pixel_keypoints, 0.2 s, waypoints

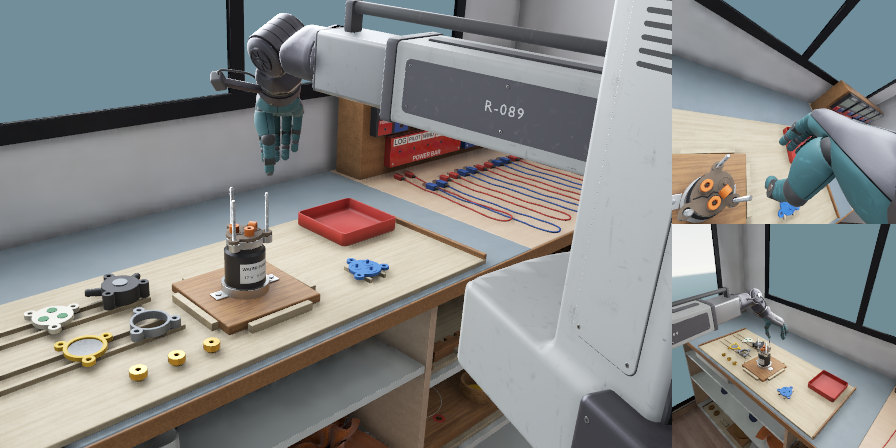R -109 -104 1137, -3 92 39, -9 -39 92, 49, tips 15 16 122, 21 79 123, 4 80 123, -12 80 120, -28 81 107. Base. Camera 572, 3 -92 -38

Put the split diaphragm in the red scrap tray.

R426300488427422481427398497t500489500i500510500m500510500r500510500l500509497 B500500500
